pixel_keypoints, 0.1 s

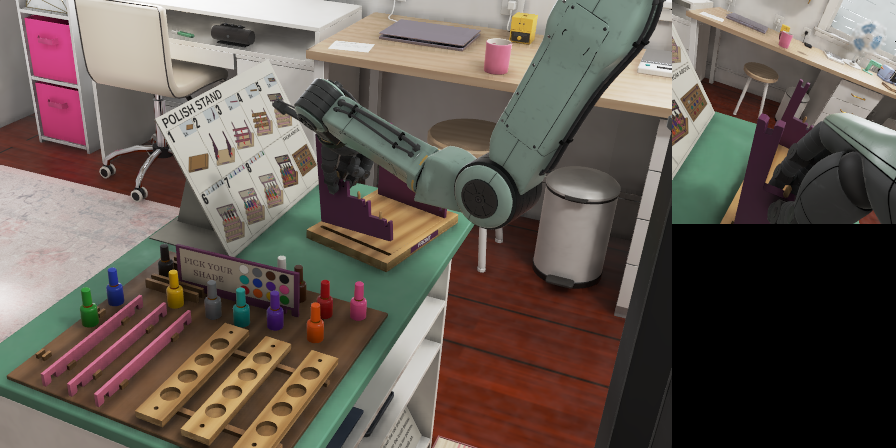R 4 -80 1536, -17 76 63, 66 -39 64, 4, tips 19 44 148, 30 66 150, 7 67 149, -13 51 67. Base. Camera 803, 2 -88 -48

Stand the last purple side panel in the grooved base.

R513363501499442502505437499t501514495i499493497m500495498r500500500 B500500500
